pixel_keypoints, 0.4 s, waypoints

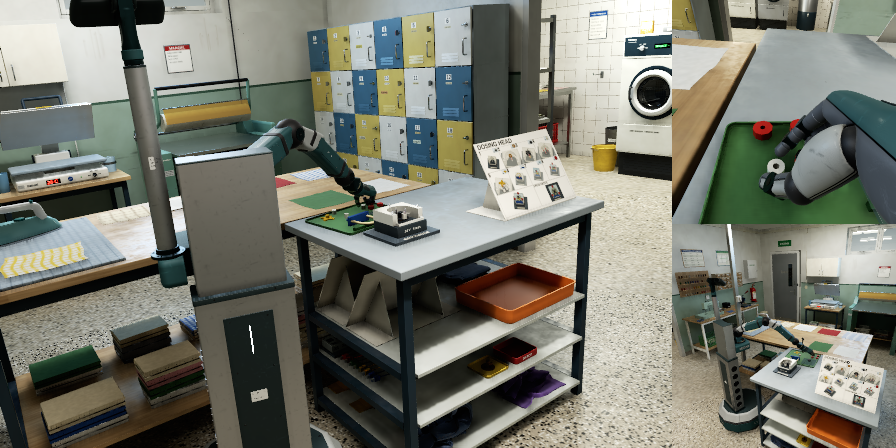R 113 -83 2278, -11 60 79, 95 -16 25, 12, tips 15 28 124, 16 66 126, 6 43 74. Base. Camera 624, -8 -95 -29

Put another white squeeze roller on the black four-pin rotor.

R531442501525471501529469500t500502500i500497500m500500500 B500500500
